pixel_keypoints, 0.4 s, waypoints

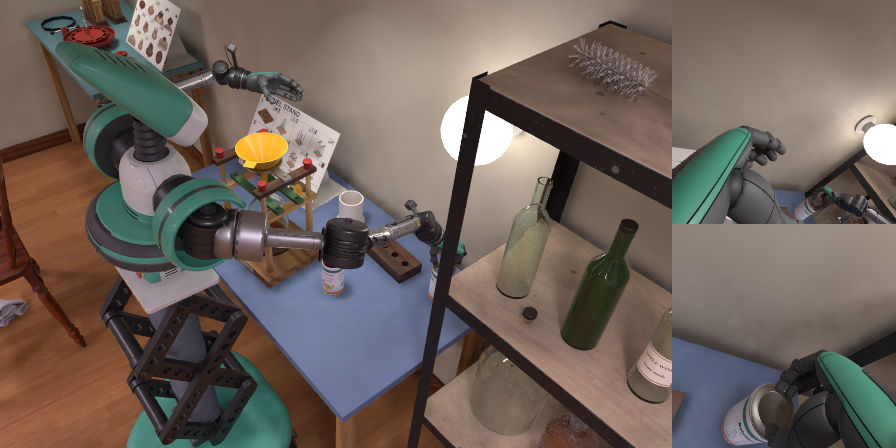R 314 110 1670, 0 75 66, 95 -20 23, 36, tips 15 21 124, 24 72 125, 6 73 125, -10 40 66, -21 39 59. L -151 -384 1730, 59 68 -44, -79 40 -46, 84, tips 15 3 125, 21 -97 126, 4 -96 126, -12 -97 122, -28 -96 107. Base. Camera 2045, 1 -75 -66

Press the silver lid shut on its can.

R612513504596562503617555504t500500500i500500500m500500500r500500500l500500499 L428274500434316499464299501t501500500i500499500m501499500r500500500l500499500 B500500500
